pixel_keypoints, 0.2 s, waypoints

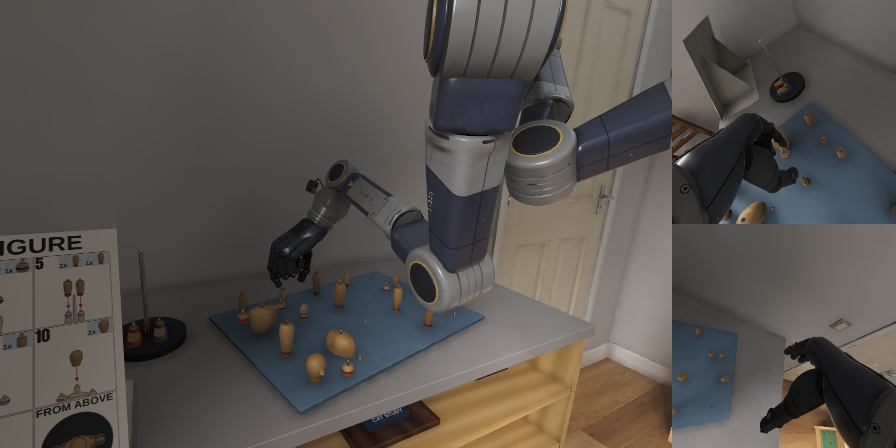R 322 -149 823, -4 97 22, -19 -22 96, 96, tips 15 -12 123, 21 106 124, 4 106 125, -13 107 122, -28 104 102. L -96 115 764, -6 92 39, 87 -14 47, 21, tips 15 -22 124, 15 -72 125, 6 -43 74, -10 -40 66, -21 -39 59. Base. Camera 394, 4 -97 -22

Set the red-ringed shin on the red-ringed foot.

R647317500 L477495524486571513470577523t500495499i500505499m500500500r500500500l500500500 B500500500
